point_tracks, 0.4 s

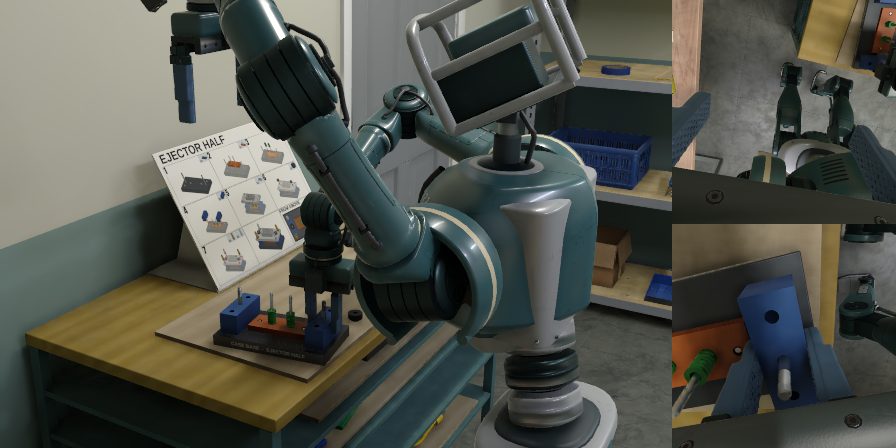R -21 175 1455, 0 94 34, 93 12 -34, 33. L -156 -156 1081, 0 94 34, 51 -29 81, 110. Base. Camera 713, 0 -94 -34
0: (322.3, 259.3, 1.415)
1: (309.0, 320.0, 1.464)
2: (336.9, 324.8, 1.446)
10: (211.4, 9.6, 1.041)
11: (245.8, 95.6, 1.134)
12: (183.7, 113.0, 1.029)
base: (0.000, 0.000, 0.000)

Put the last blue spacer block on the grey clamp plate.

0: (322.4, 263.8, 1.418)
1: (311.5, 324.7, 1.465)
2: (334.2, 328.7, 1.451)
10: (211.3, 9.6, 1.041)
11: (245.7, 95.6, 1.134)
12: (183.6, 113.0, 1.029)
